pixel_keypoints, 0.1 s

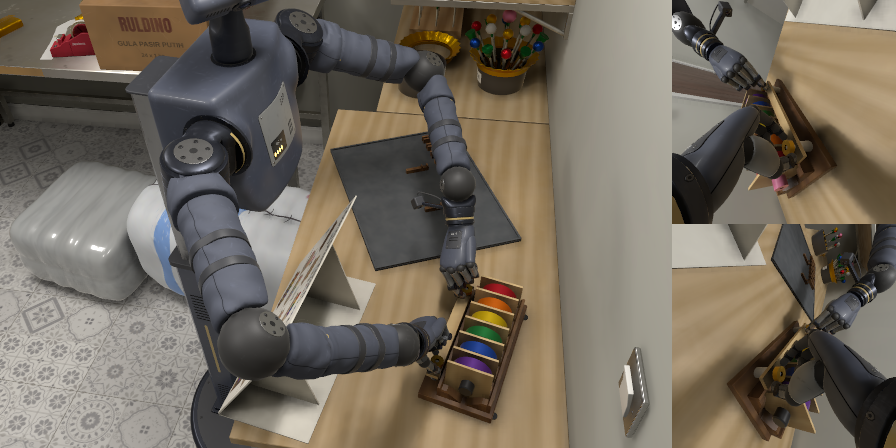R 193 262 1290, 48 66 57, 10 -69 72, 17, tips 14 23 124, 15 66 125, 7 44 64, -9 40 57, -22 40 52. L 277 134 1418, 43 77 47, 46 -63 62, 12, tips 16 -29 124, 15 -69 125, 6 -43 65, -10 -40 58, -22 -39 53. Base. Camera 1170, -4 -72 -69

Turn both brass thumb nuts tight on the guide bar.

R573653491600712497595685501t500500500i500502500m500500504r500500502l501500502 L606535493628581502625602497t500503500i500500500m500500503r500500502l501500502 B500500500
